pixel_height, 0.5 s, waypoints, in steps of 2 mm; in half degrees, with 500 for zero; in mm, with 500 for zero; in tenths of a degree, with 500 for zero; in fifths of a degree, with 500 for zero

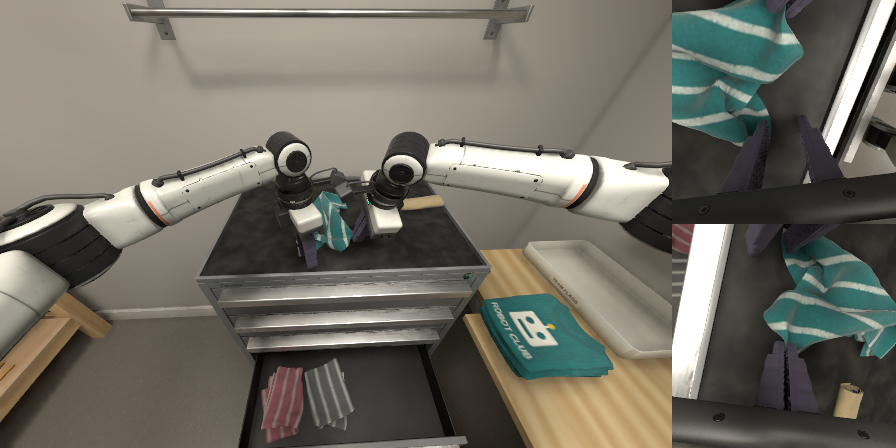R 54 378 407, -19 92 34, -15 -37 92, 3. L -67 408 366, 4 100 3, 47 1 -88, 36. Base. Head -3 40. Camera 1381, 0 64 77, 100 0 0

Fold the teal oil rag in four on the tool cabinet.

R357235501500500500501 L307253490499500500499 B500500500
